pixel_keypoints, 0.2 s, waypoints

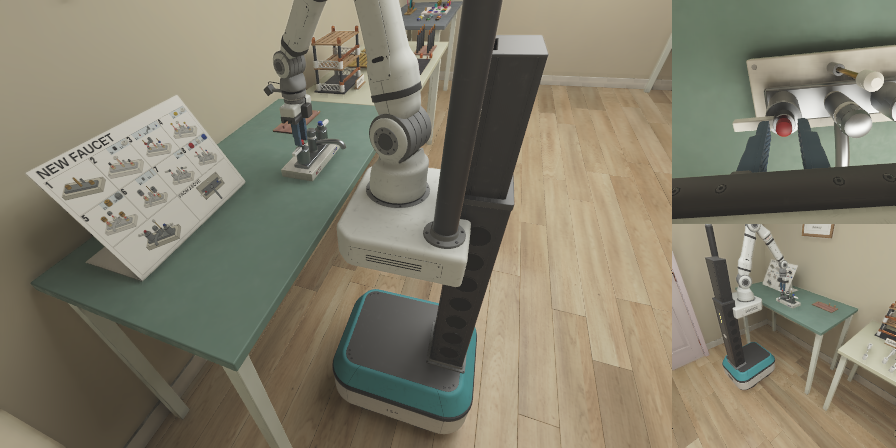R -109 -265 1069, 7 76 65, 38 -62 68, 27. Base. Camera 1457, -8 -76 -64

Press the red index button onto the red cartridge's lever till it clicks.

R457307491459372486469358498 B500500500
